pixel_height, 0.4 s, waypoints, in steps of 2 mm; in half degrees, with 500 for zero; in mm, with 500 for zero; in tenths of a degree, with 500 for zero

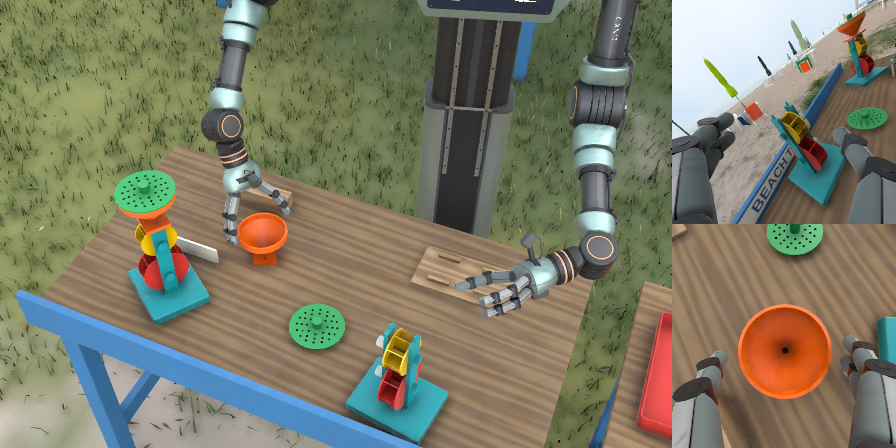R -186 1304 1259, 29 88 -37, -80 0 -60, 126, tips 0 -72 146, 12 72 147, -12 72 147. L 237 1134 911, -95 11 -30, -19 55 81, 110, tips 0 64 145, 12 -62 147, -12 -63 147. Base. Camera 2153, -1 72 69, 100 1 0

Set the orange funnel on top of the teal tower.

R261228417500500500500t500500500i500501500m500501500 L475295510500500500501t500500500i500500500m500500500 B500500500
